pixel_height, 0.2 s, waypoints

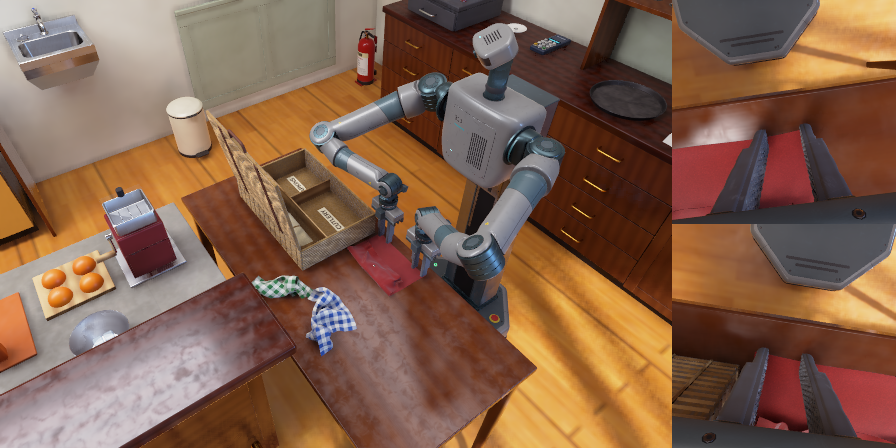R 170 1390 1293, 0 100 0, 58 0 -81, 35. L 282 1390 1130, 0 100 0, 57 0 -82, 35. Base. Camera 1403, -1 71 70, 100 1 0

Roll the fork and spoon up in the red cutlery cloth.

R384236010500500499497 L418268010500500499496 B500500500
